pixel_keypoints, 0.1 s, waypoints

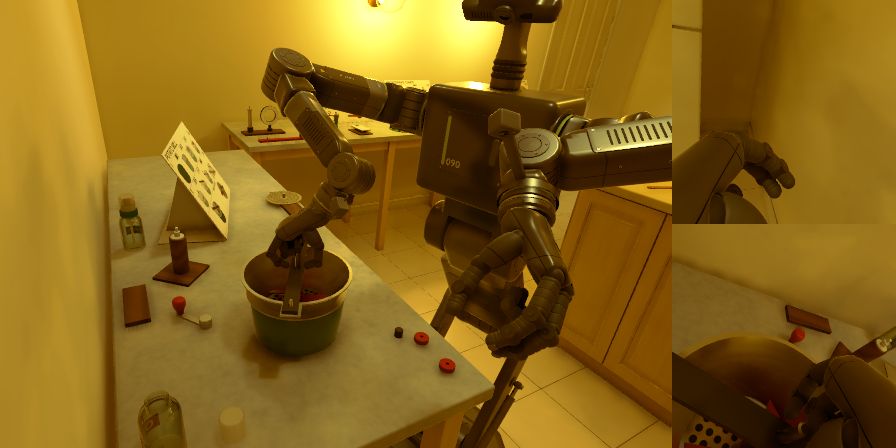R -79 90 821, -1 92 40, -100 -3 3, 16, tips 18 25 107, 18 67 108, 6 45 62, -10 43 56, -22 42 51. L 141 97 406, -72 70 -6, -45 -40 79, 44, tips 15 -17 124, 24 -76 125, 6 -77 125, -10 -40 66, -22 -40 59. Base. Camera 584, 5 -90 -43

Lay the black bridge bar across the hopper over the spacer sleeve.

R457425484469519463445516468t498491500i499509500m500499505r500498504l501498503 L722517500620618496664672505t500500500i500500500r500500499l500500499 B500500500
